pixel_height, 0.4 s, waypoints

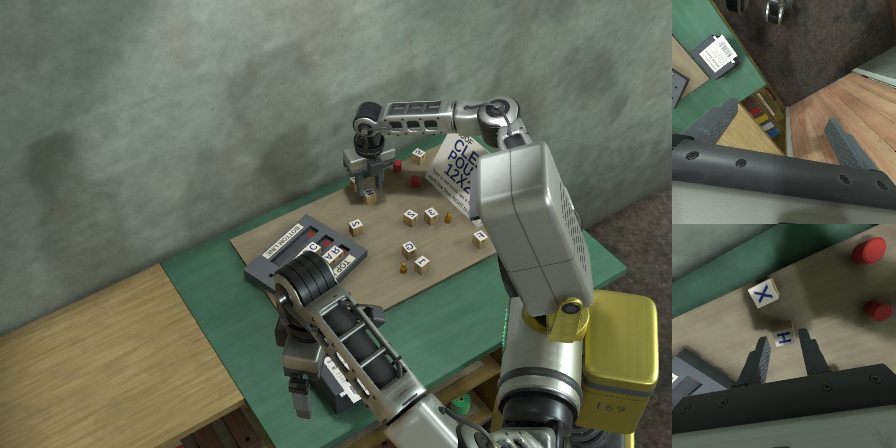R 23 1393 1391, -1 100 0, 93 0 38, 37. L -70 1005 635, 0 100 0, -23 0 -97, 110. Base. Camera 1453, -3 74 67, 100 4 0

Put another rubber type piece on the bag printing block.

R369192041500500500500 L314373448 B500500500
